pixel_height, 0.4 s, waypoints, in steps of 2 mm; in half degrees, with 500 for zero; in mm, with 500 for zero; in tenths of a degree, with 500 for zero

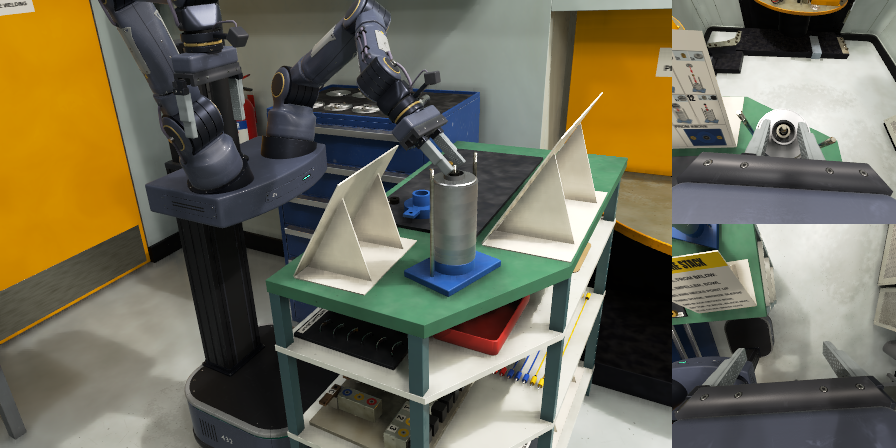R -228 236 983, 0 100 0, -54 0 -84, 110. L 198 367 1046, 58 68 -45, -62 0 -79, 38. Base. Camera 1453, -3 42 91, 100 7 0

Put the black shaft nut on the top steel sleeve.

R215121608500500500500 L434149554500500500500 B500499500
